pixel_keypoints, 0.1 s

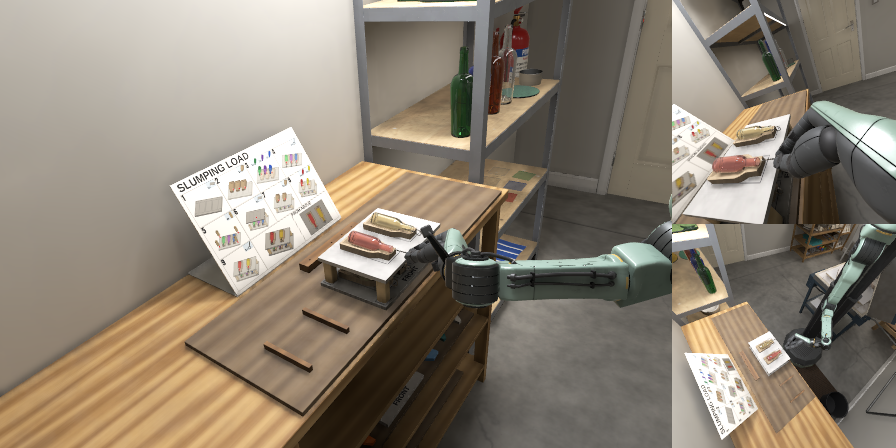R 168 65 1013, -56 19 80, 68 -44 59, 0, tips 20 48 149, 23 61 150, 8 53 82, -13 50 72. Base. Camera 697, -10 -86 -50

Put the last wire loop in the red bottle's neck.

R619530501574547501579541501t501506498i500497499m500500500r500500500 B500500500
